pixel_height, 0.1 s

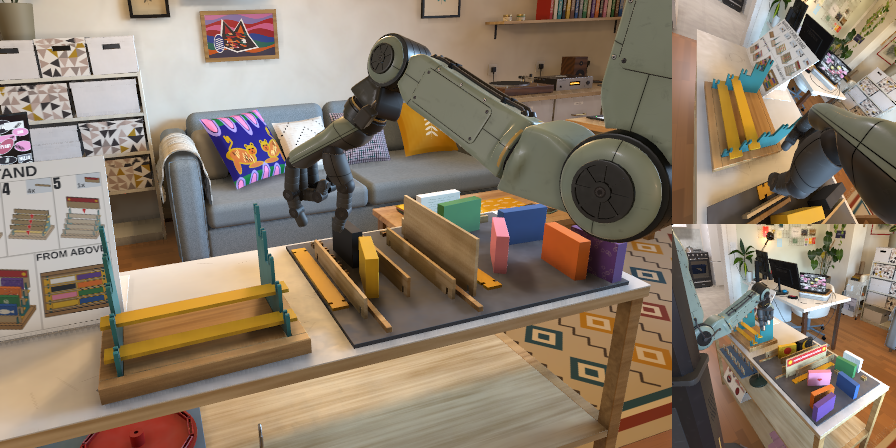R -36 279 777, -1 100 -2, -90 0 43, 27, tips 20 24 149, 20 87 150, 8 53 90, -14 48 79. Base. Camera 469, -1 35 94, 100 4 0

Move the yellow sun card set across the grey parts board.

R336215178501478499496t500501500i500495499m500500500r500500500 B500500500
